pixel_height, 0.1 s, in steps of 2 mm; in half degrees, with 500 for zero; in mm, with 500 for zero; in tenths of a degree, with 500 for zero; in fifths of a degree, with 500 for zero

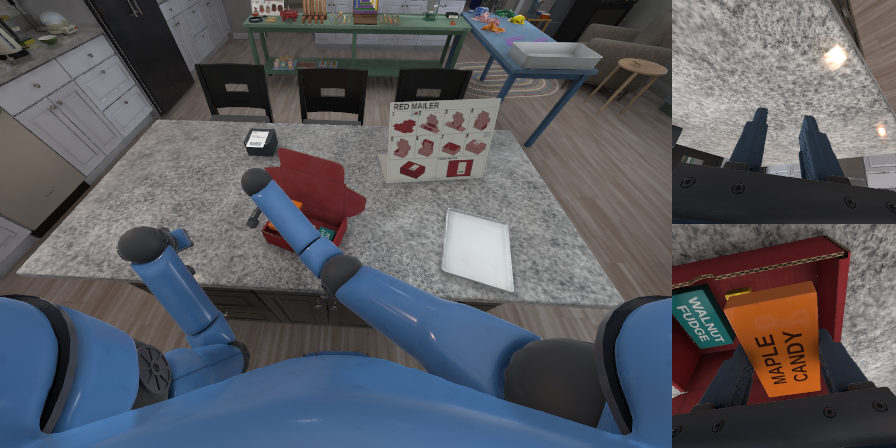R -178 623 471, 11 96 26, -93 0 37, 64. L -459 580 325, -32 84 45, -82 0 -57, 34. Base. Head 0 55. Camera 1758, 0 82 57, 100 0 0

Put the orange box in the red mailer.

R285216562500500500498 L180245589 B500500500
